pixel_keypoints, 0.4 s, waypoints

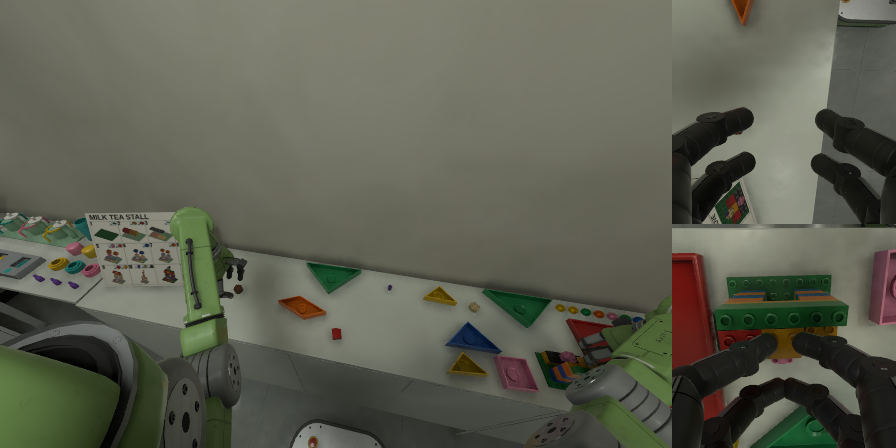R 707 365 625, -4 72 70, -98 -15 10, 9, tips 19 -11 145, 18 14 146, -18 5 145, -18 -5 145. L -319 182 680, 0 71 70, -18 69 -70, 42, tips 19 29 146, 18 -29 146, -18 -29 146, -18 29 147. Base. Camera 820, 0 -72 -70

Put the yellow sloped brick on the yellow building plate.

R791674507756698507748697506t500524487i500465478m500467477r500533477 L379553500389600505398577496t500500500i500500500m500500500r500500500 B500500500
